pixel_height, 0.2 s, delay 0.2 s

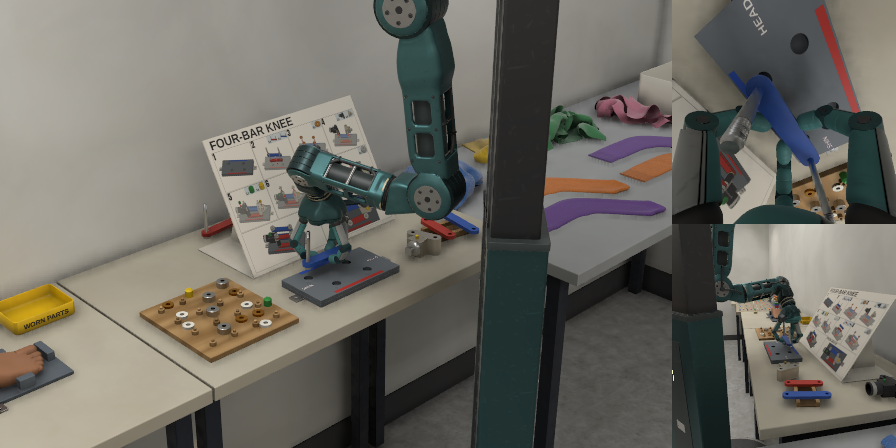R -31 1013 1991, 3 100 -2, -33 -1 -95, 30, tips 0 -24 135, 21 12 137, -19 11 135. Base. Camera 1052, 0 42 91, 100 1 0

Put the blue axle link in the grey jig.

R324262031499501497485t500502499i492495496m504497497
